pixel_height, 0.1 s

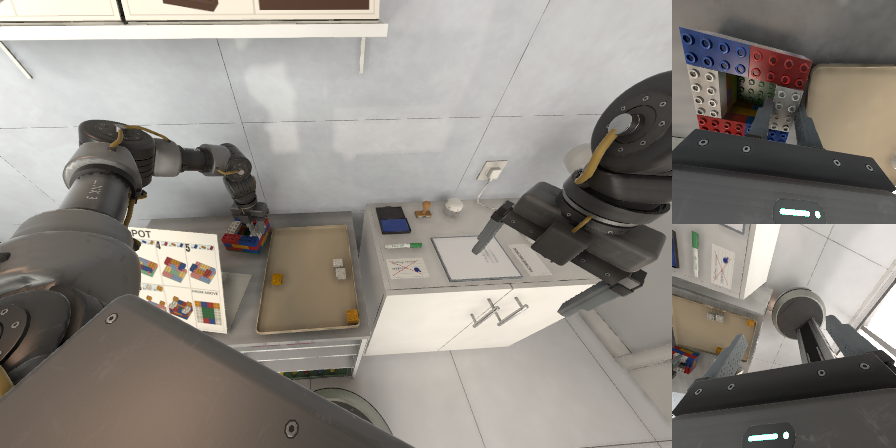R 263 281 167, 0 100 0, 60 0 -80, 110. L -291 617 553, 0 100 0, 99 0 -15, 30. Base. Camera 685, 0 73 68, 100 0 0

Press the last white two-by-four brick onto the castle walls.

R520272404 L257229066500500500489
